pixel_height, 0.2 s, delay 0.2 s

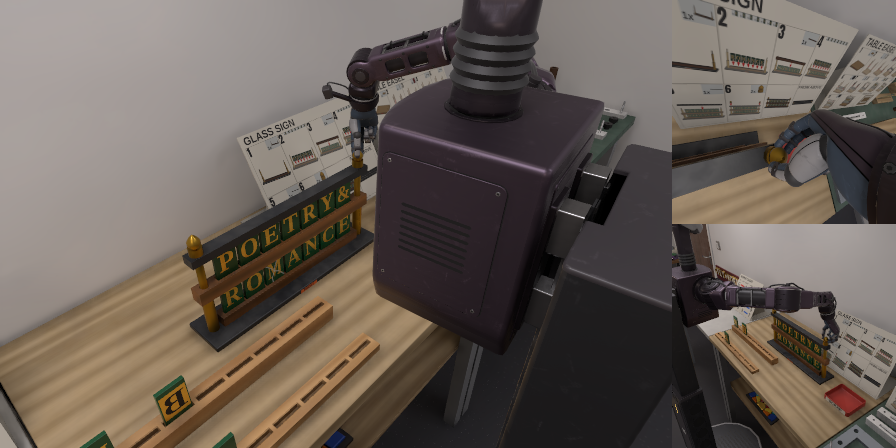R 44 487 975, -1 91 -41, 3 41 91, 19, tips 13 24 104, 20 55 105, 4 57 105, -8 33 49, -18 33 44. Base. Camera 729, -1 58 82, 100 1 0

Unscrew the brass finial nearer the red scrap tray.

R356152242500393500485t500519493i499489496m500489496r499501499l500501499 B500500500
